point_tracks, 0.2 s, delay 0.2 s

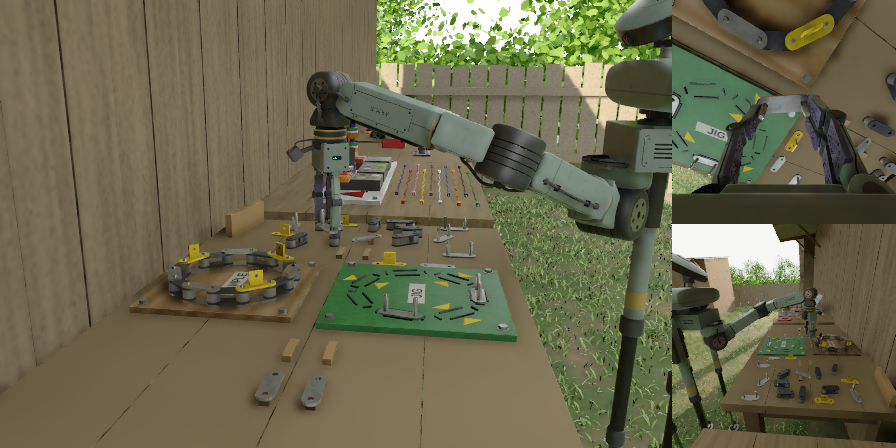R -12 -18 1204, -1 97 25, -32 -23 92, 57. Base. Camera 412, 0 -97 -25
0: (329.0, 154.4, 1.175)
1: (335.0, 218.5, 1.169)
2: (323.0, 210.0, 1.240)
base: (0.000, 0.000, 0.000)

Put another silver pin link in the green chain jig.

0: (349.7, 163.4, 1.079)
1: (354.9, 232.8, 1.077)
2: (344.0, 223.5, 1.141)
